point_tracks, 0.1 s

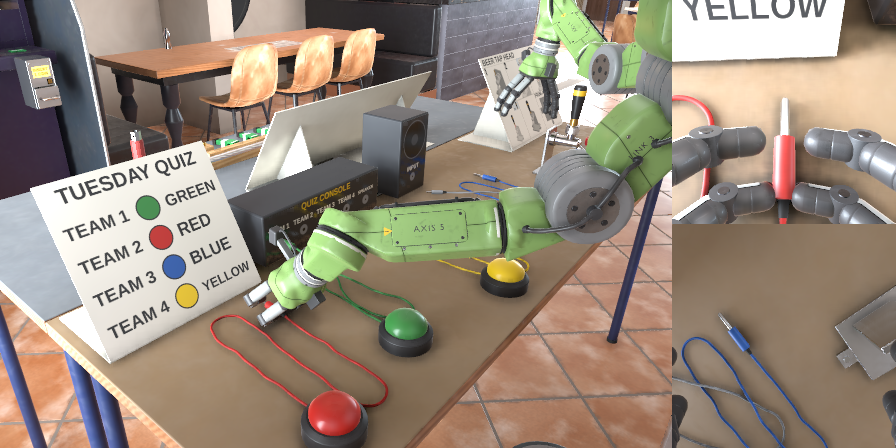R 500 -299 1421, -13 85 51, 97 -1 26, 126, tips 18 -74 147, 18 74 147, -18 74 147, -18 -74 147. L -107 138 922, -46 47 76, 71 -31 63, 20, tips 18 18 131, 18 -18 131, -18 -12 131, -18 13 131. Base. Camera 546, 0 -90 -44
0: (540.0, 63.6, 1.361)
1: (500.8, 108.0, 1.402)
2: (549.3, 110.5, 1.441)
3: (0.018, -0.074, 0.147)
4: (0.018, 0.074, 0.147)
5: (-0.018, 0.074, 0.147)
6: (-0.018, -0.074, 0.147)
10: (301.5, 276.7, 0.832)
11: (281.5, 299.5, 0.935)
12: (263.1, 309.0, 0.910)
13: (0.018, 0.018, 0.131)
14: (0.018, -0.018, 0.131)
15: (-0.018, -0.012, 0.131)
16: (-0.018, 0.013, 0.131)
base: (0.000, 0.000, 0.000)

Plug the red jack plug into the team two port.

10: (301.5, 276.6, 0.831)
11: (281.5, 299.4, 0.935)
12: (263.0, 309.0, 0.910)
13: (0.018, 0.017, 0.130)
15: (-0.018, 0.000, 0.123)
16: (-0.018, 0.001, 0.124)
